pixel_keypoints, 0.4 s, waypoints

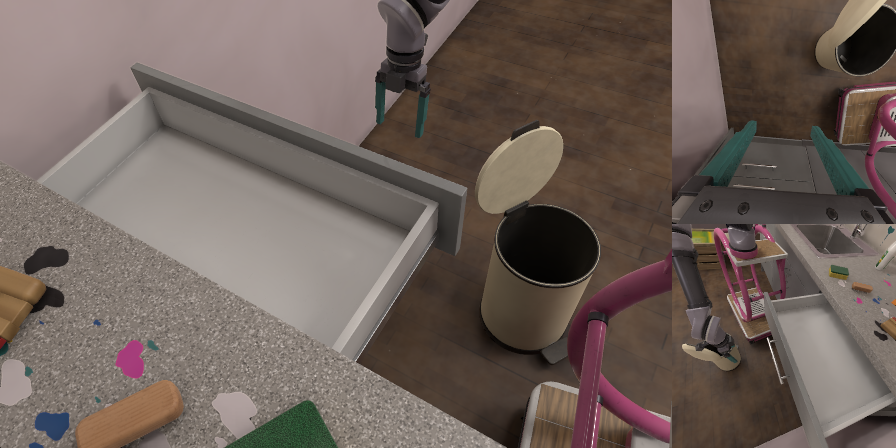R 132 -207 1138, 2 70 71, 84 38 -40, 80. Camera 1618, -11 -60 -79

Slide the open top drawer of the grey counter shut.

R494248465472324461514346460
